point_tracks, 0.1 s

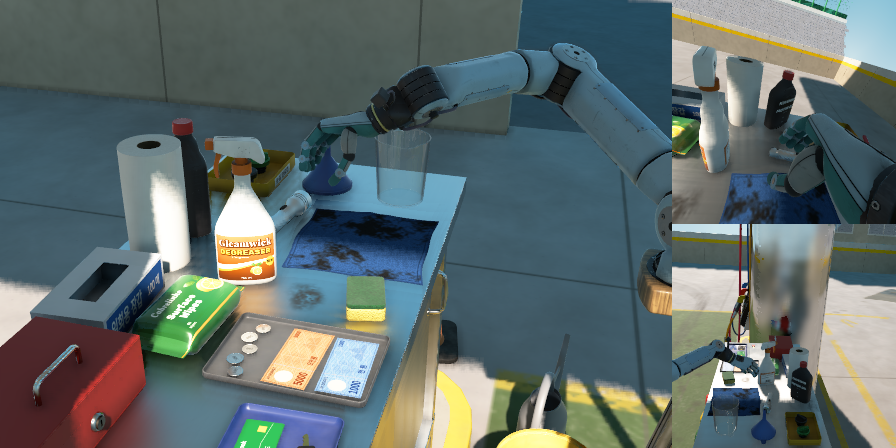R -30 -97 1445, -40 90 17, -82 -44 37, 47, tips 15 16 124, 21 78 126, 4 78 125, -12 78 122, -27 80 109. Camera 721, 0 -89 -45
0: (345.3, 110.6, 1.424)
1: (333.7, 177.9, 1.433)
2: (304.4, 163.0, 1.457)
3: (0.015, 0.016, 0.124)
4: (0.021, 0.078, 0.126)
5: (0.004, 0.078, 0.125)
6: (-0.012, 0.078, 0.122)
7: (-0.027, 0.080, 0.109)

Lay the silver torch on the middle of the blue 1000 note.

0: (326.9, 121.3, 1.474)
1: (316.7, 186.0, 1.494)
2: (288.6, 170.6, 1.515)
7: (-0.027, 0.080, 0.110)
